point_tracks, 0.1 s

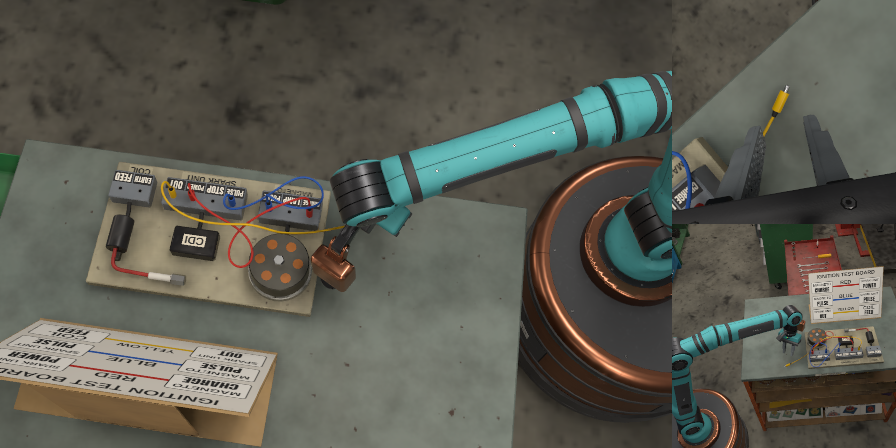R 81 -19 1470, 18 12 98, 80 55 -22, 34. Base. Camera 1436, 1 -39 -92
0: (372.1, 202.1, 1.353)
1: (369.1, 203.3, 1.476)
2: (394.7, 220.5, 1.464)
base: (0.000, 0.000, 0.000)

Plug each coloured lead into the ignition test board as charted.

0: (374.3, 203.0, 1.386)
1: (371.2, 204.1, 1.509)
2: (396.2, 221.0, 1.497)
